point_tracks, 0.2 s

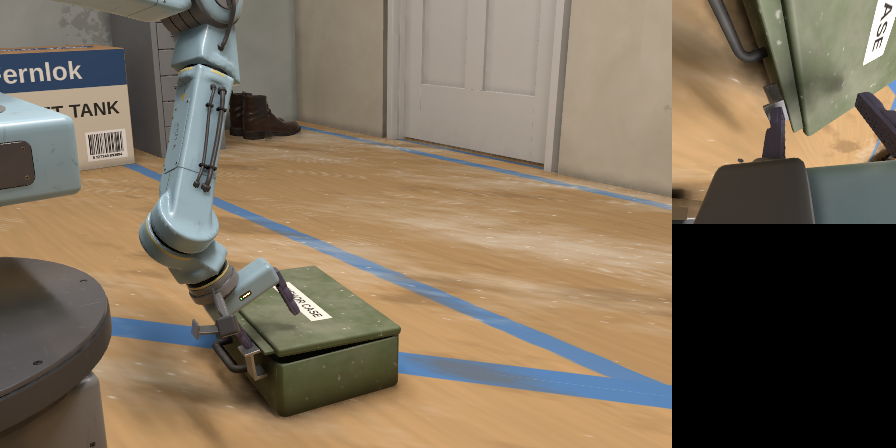R -124 160 998, 40 79 45, 80 -55 25, 71. Camera 559, -1 -95 -30
0: (205.6, 271.4, 0.944)
1: (220.1, 355.5, 0.986)
2: (273.3, 317.6, 1.009)

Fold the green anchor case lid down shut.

0: (199.7, 277.5, 0.942)
1: (214.5, 361.5, 0.985)
2: (267.9, 323.4, 1.008)
